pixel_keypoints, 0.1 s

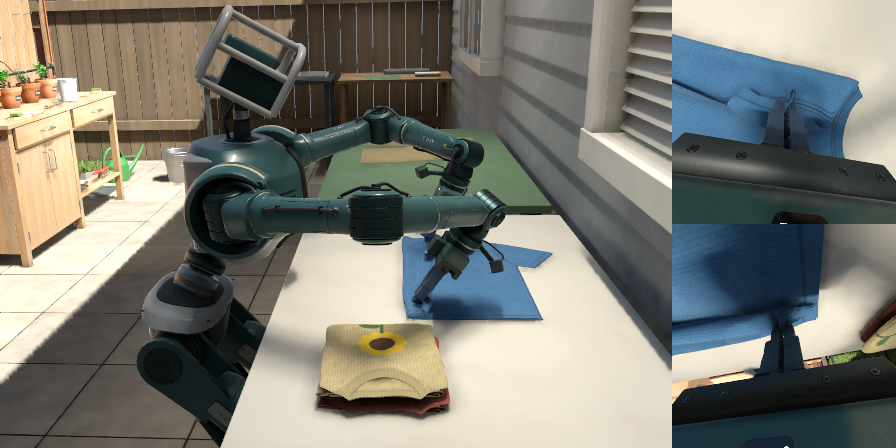R 171 136 1392, -55 79 29, -8 29 -95, 3. L 228 20 1685, -37 88 30, 8 -29 95, 4. Base. Camera 1387, -3 -95 -30

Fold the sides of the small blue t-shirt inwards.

R614527499578595497577600501 L606437499585502497585505501 B500500500
